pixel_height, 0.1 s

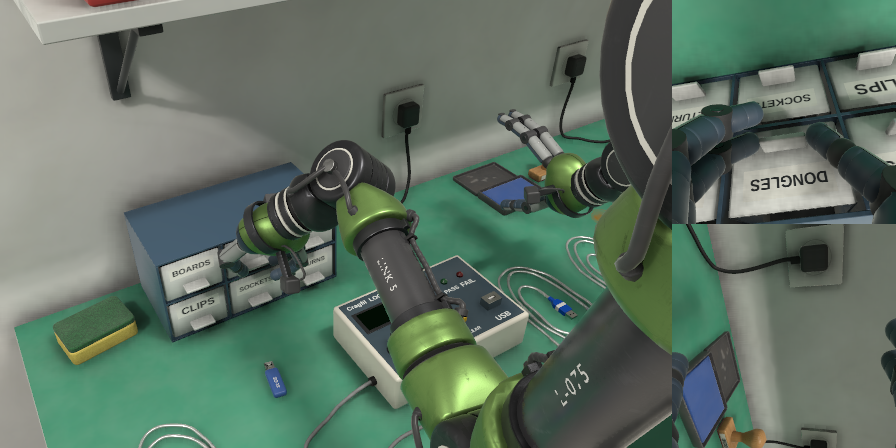R 273 508 860, -51 18 84, -9 -98 15, 126, tips 0 -75 146, 12 74 147, -12 74 147. L -106 561 669, -26 87 42, -94 -13 -31, 29, tips 0 23 145, 12 -22 146, -12 -23 146. Camera 655, 0 59 81, 100 0 0

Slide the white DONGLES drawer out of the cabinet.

R509162147t500500500i500500500m500500500 L258266094500500500483t500494499i500504499m500505499
